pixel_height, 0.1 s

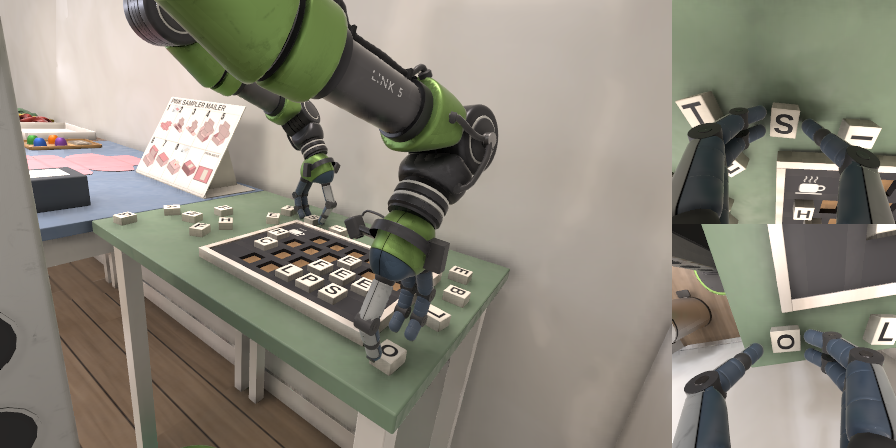R 88 254 357, 1 100 1, 66 -2 75, 45, tips 0 -32 146, 12 30 147, -12 30 147. L -31 272 846, -1 100 1, 76 2 -65, 39, tips 0 28 146, 12 -28 147, -12 -28 147. Base. Camera 296, 3 32 95, 100 -9 0

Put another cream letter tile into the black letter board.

R389334041500500500501t500500500i500500500m500500500 L312215023500500500494t500495500i500505500m500504500 B500500500
